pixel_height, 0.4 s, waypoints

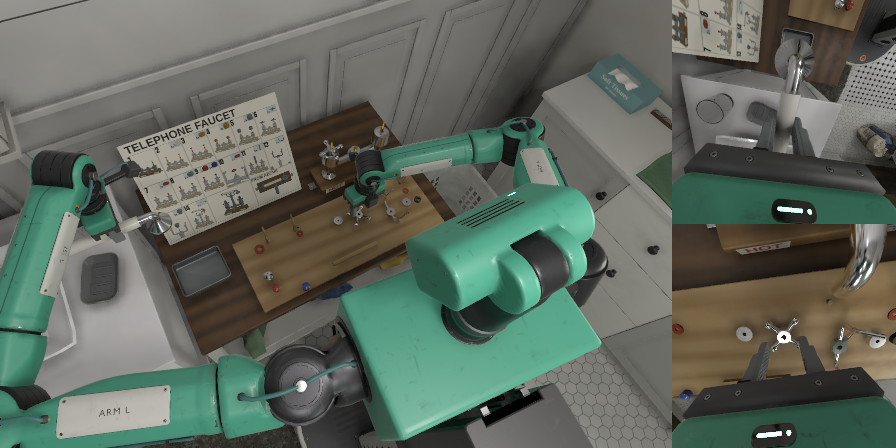R 144 1075 619, 0 100 0, 84 1 54, 44. L -405 798 387, 0 100 0, 49 0 -87, 23. Base. Camera 1141, 6 88 46, 100 -7 0

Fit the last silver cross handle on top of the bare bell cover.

R358214027500498499500 L115230344500500500477 B500500500
